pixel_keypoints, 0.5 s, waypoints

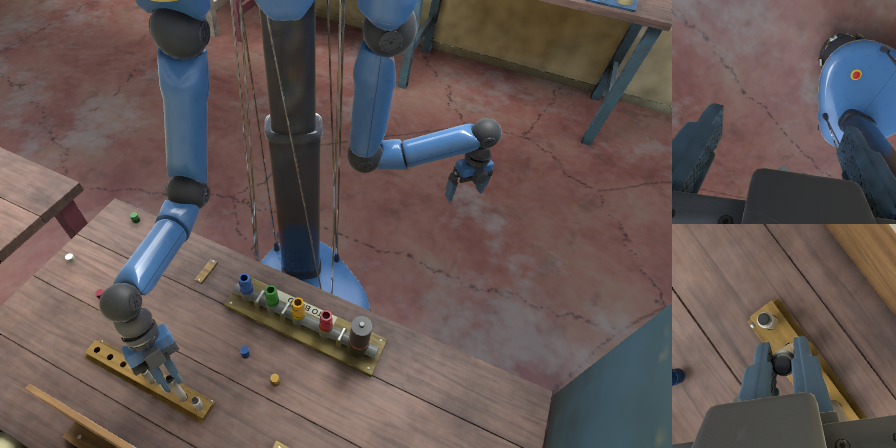R -360 340 989, 26 84 47, -79 47 -39, 17. L 382 -97 1351, -3 62 79, -94 24 -22, 94. Base. Camera 1135, 3 -61 -79

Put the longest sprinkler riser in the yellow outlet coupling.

R319650484348708482339716489 L637406500 B500500500
